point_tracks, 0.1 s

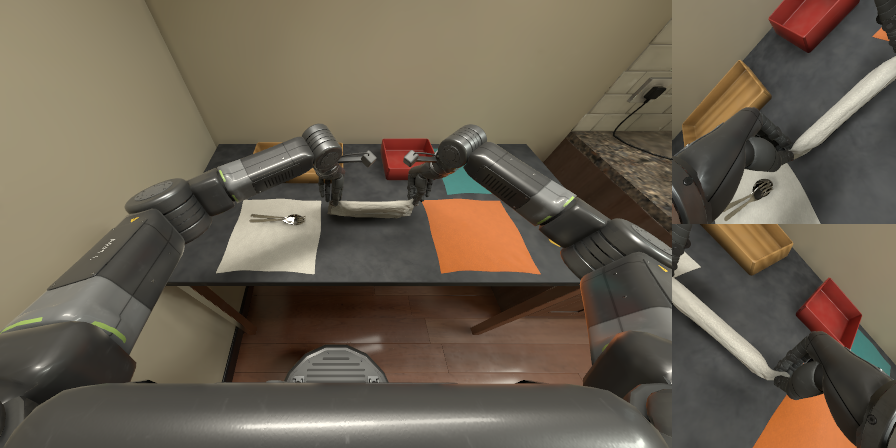R 234 -73 674, 0 78 62, -17 -61 77, 0, tips 15 37 124, 22 50 126, 4 50 125, -13 47 122, -27 49 109. L 2 -73 673, 0 78 62, -17 61 -77, 0, tips 14 -38 125, 22 -51 126, 4 -51 126, -13 -47 122, -28 -49 109. Base. Head 0 53. Camera 593, 0 -60 -80
0: (422.2, 160.4, 0.599)
1: (414.2, 200.4, 0.666)
2: (411.3, 196.9, 0.681)
3: (0.015, 0.037, 0.124)
4: (0.022, 0.050, 0.126)
5: (0.004, 0.050, 0.125)
6: (-0.013, 0.047, 0.122)
7: (-0.027, 0.049, 0.109)
10: (335.7, 160.7, 0.598)
11: (335.0, 200.7, 0.666)
12: (336.1, 197.1, 0.681)
13: (0.014, -0.038, 0.125)
14: (0.022, -0.051, 0.126)
15: (0.004, -0.051, 0.126)
16: (-0.013, -0.047, 0.122)
17: (-0.028, -0.049, 0.109)
base: (0.000, 0.000, 0.000)
head: (0.000, 0.918)

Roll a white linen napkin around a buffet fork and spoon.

0: (420.5, 155.9, 0.589)
1: (412.2, 196.6, 0.658)
2: (409.3, 193.0, 0.673)
3: (0.020, 0.072, 0.106)
4: (0.019, 0.030, 0.116)
5: (0.005, 0.042, 0.120)
6: (-0.013, 0.048, 0.122)
7: (-0.027, 0.048, 0.109)
10: (332.5, 156.2, 0.589)
11: (332.1, 196.9, 0.657)
12: (333.3, 193.3, 0.673)
13: (0.020, -0.077, 0.106)
14: (0.019, -0.029, 0.116)
15: (0.005, -0.041, 0.120)
16: (-0.013, -0.048, 0.122)
